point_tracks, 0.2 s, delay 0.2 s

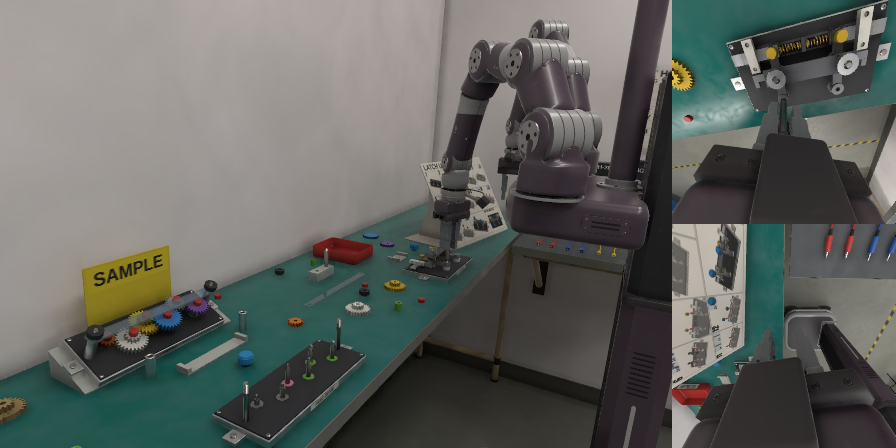R 564 -90 1573, -3 97 24, 94 11 -32, 31. L 307 55 1325, -4 97 25, 81 -11 58, 19. Base. Camera 450, 4 -97 -24
0: (513.8, 158.1, 1.544)
1: (501.0, 194.5, 1.581)
2: (517.7, 195.9, 1.565)
10: (451.9, 199.9, 1.296)
11: (452.4, 242.1, 1.336)
12: (442.8, 244.1, 1.314)
base: (0.000, 0.000, 0.000)

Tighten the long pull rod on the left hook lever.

0: (513.8, 158.1, 1.544)
1: (501.0, 194.5, 1.581)
2: (517.7, 196.0, 1.565)
10: (452.0, 200.1, 1.295)
11: (445.9, 241.2, 1.344)
12: (449.3, 245.3, 1.306)
